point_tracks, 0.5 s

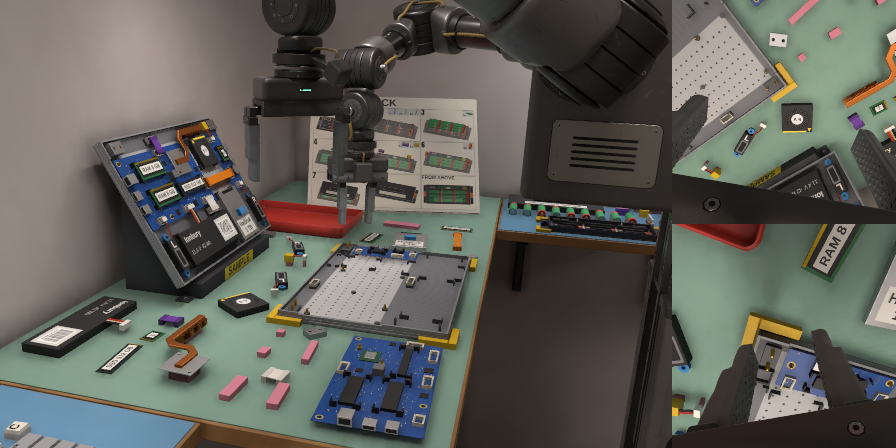R 38 -13 1304, -4 97 22, 96 -3 27, 42. L -52 -74 889, -3 96 27, -91 9 -40, 110. Base. Camera 1222, 3 -96 -27
0: (357.0, 155.9, 1.277)
1: (339.1, 216.9, 1.295)
2: (369.3, 216.1, 1.312)
10: (297.5, 77.2, 0.857)
11: (249.9, 170.9, 0.863)
12: (340.2, 165.9, 0.916)
base: (0.000, 0.000, 0.000)

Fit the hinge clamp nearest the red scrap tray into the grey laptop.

0: (309.9, 149.5, 1.340)
1: (291.8, 207.2, 1.359)
2: (322.0, 209.0, 1.357)
10: (297.3, 77.2, 0.857)
11: (249.7, 171.0, 0.863)
12: (340.0, 165.9, 0.916)
